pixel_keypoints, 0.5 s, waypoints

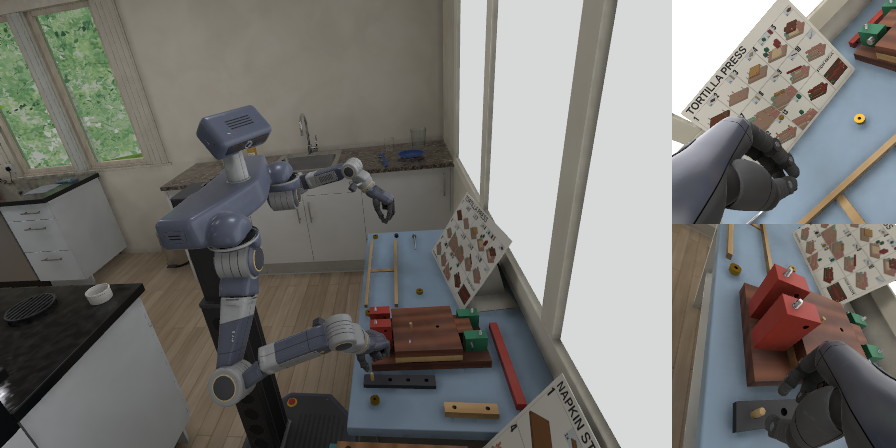R 97 385 1043, 14 89 44, 62 -42 67, 13, tips 15 27 125, 15 66 125, 6 44 74, -10 40 66, -22 39 59. L 190 -17 1465, 13 89 43, -94 -3 34, 0, tips 15 -44 124, 24 -53 125, 6 -51 126, -10 -41 61, -22 -40 55. Base. Camera 887, -13 -89 -43

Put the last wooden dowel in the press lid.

R530664509530718508537707508t500501500i500500500m500500500r500500499l500500500 L545449500t500496499i500501499m500503499r500500500l500500500 B500500500
